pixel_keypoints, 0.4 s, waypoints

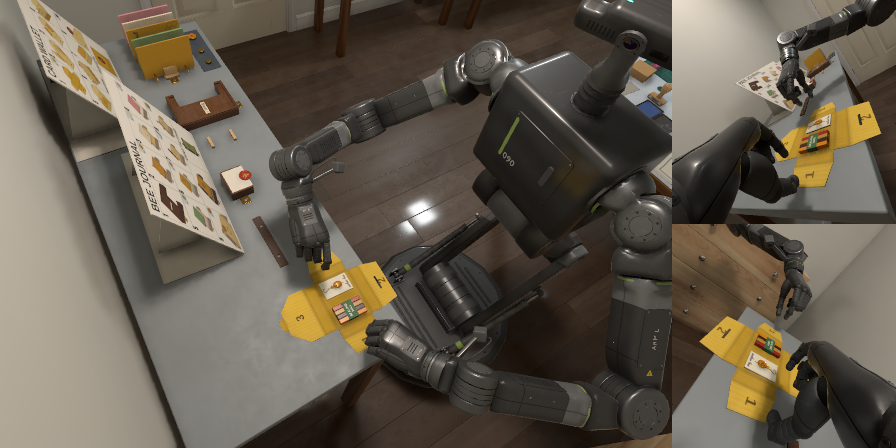R -42 74 998, 0 71 70, 38 65 -66, 40, tips 16 9 116, 15 84 116, 6 44 74, -10 40 66, -21 39 60. L 85 236 902, -46 22 86, 67 73 17, 16, tips 15 -24 125, 15 -66 125, 6 -44 74, -9 -40 67, -22 -39 60. Base. Camera 1738, 9 -54 -84

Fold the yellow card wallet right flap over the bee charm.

R479493505t500500500m500500500r500500500l500500500 L575670504543675502536663504t500490498i501509498m500500499r500500498l501499499 B500500500
